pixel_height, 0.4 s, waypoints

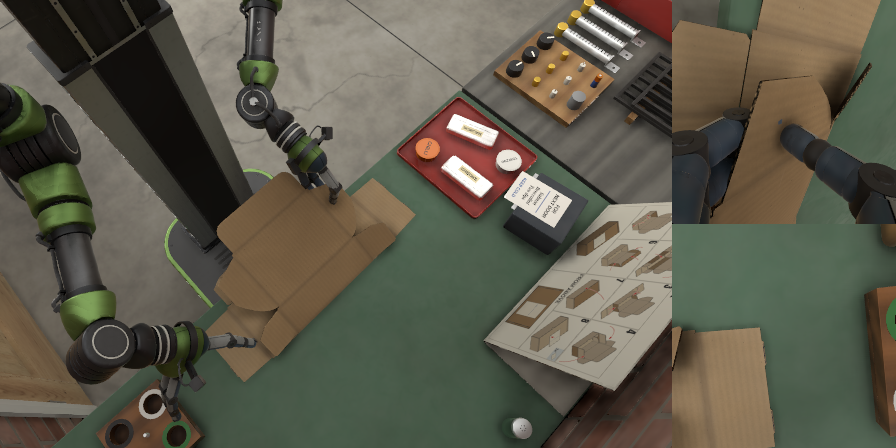R -254 897 78, 24 93 -29, -74 -2 -67, 126, tips 0 -87 139, 12 86 139, -12 86 139. L -48 916 438, 37 84 -40, 69 -54 -48, 0, tips 0 6 143, 12 -9 146, -12 -10 145. Base. Camera 989, -4 92 38, 100 4 0

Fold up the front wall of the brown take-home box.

R213376091t500502501i500498502m500498502 L334197097509499509503t500503500i500498500m500498500 B500500500
